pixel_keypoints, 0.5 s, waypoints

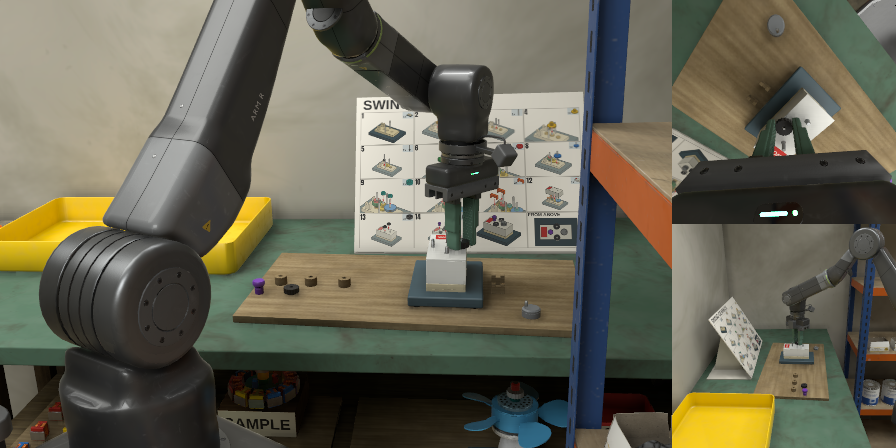R 191 23 1158, 4 96 29, -79 21 -57, 23. Base. Camera 467, -4 -95 -30

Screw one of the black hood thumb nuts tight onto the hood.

R625406500635521487613521514 B500500500
